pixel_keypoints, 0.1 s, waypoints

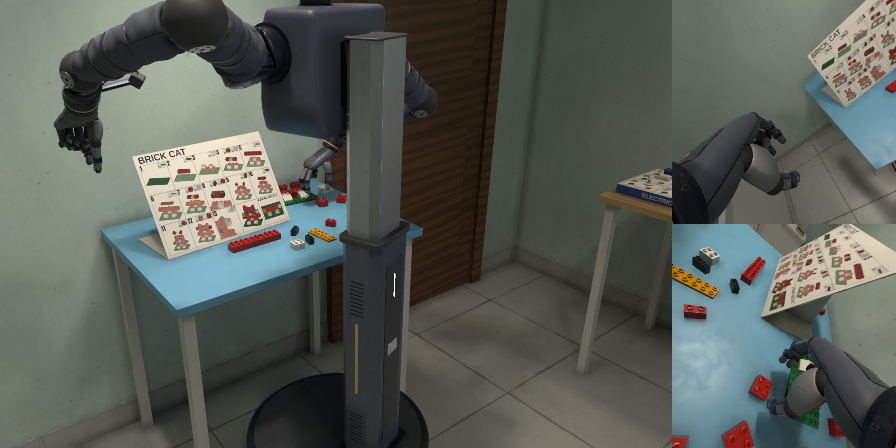R -61 -120 1989, 1 92 39, -89 18 -42, 56, tips 15 11 125, 24 83 126, 6 83 125, -10 41 66, -22 39 60. L -496 -126 1208, 1 92 39, 58 31 -75, 31, tips 15 -15 124, 15 -78 125, 6 -43 74, -10 -40 66, -21 -40 59. Base. Camera 722, -1 -92 -39

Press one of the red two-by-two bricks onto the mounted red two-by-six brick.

R484399500494448499477452501t500504500i500497500m500496500r500500500l501500499 L248320500260411502255403498t500500500i500500500m500500500r500500500l500500500 B500500500
